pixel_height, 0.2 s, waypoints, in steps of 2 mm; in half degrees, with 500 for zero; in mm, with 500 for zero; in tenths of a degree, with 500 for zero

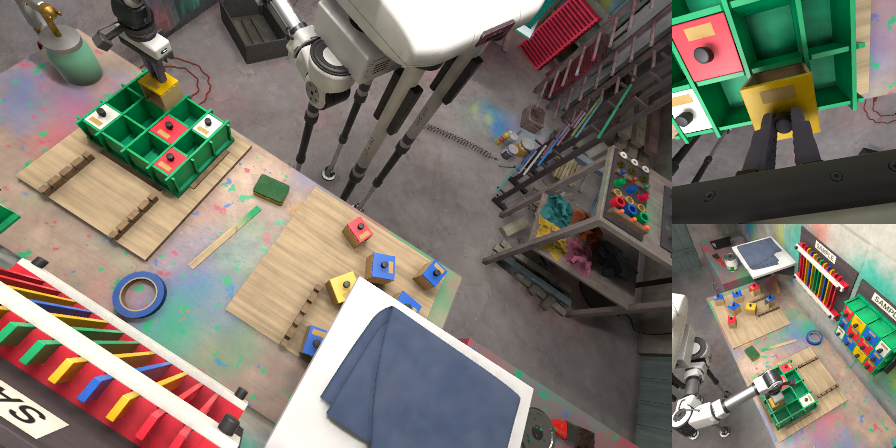R -317 688 647, 0 100 1, -86 -1 51, 16. Base. Camera 1753, 21 91 36, 97 -22 0

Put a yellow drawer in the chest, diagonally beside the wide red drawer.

R158078525500500500484 B500500500
